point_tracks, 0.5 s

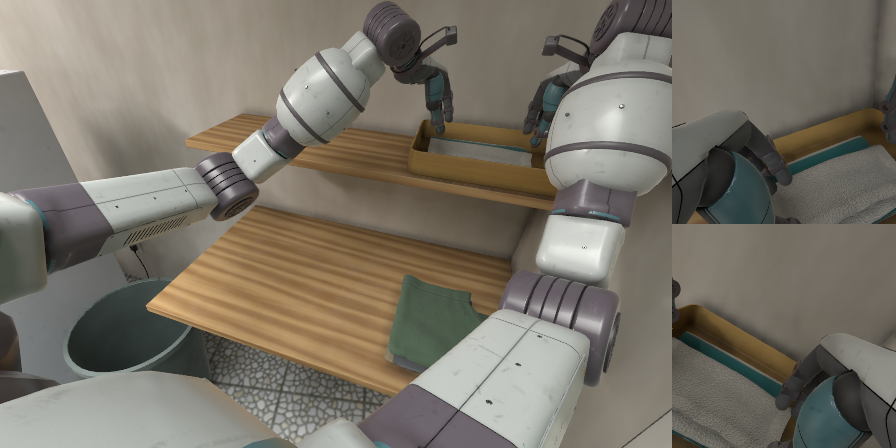R 436 -201 693, -6 73 68, 31 -63 71, 36, tips 21 30 153, 30 86 155, 6 87 155. L 250 -243 745, 39 78 50, -41 63 -66, 37, tips 21 -30 153, 30 -87 154, 6 -87 155. Base. Camera 1504, 2 -82 -57
0: (564.5, 73.8, 0.612)
1: (536.0, 137.0, 0.674)
2: (532.5, 126.1, 0.713)
3: (0.021, 0.030, 0.153)
4: (0.030, 0.086, 0.155)
5: (0.006, 0.087, 0.155)
10: (429.0, 67.7, 0.685)
11: (439.0, 124.7, 0.726)
12: (443.4, 114.8, 0.764)
13: (0.021, -0.030, 0.153)
14: (0.030, -0.087, 0.154)
15: (0.006, -0.087, 0.155)
base: (0.000, 0.000, 0.000)

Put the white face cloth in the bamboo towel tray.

0: (569.6, 63.1, 0.597)
1: (539.6, 128.3, 0.662)
2: (536.2, 116.8, 0.700)
5: (0.006, 0.086, 0.154)
10: (430.6, 58.0, 0.670)
11: (440.9, 116.5, 0.715)
12: (445.5, 105.9, 0.751)
13: (0.021, -0.029, 0.153)
14: (0.030, -0.086, 0.154)
15: (0.006, -0.087, 0.154)
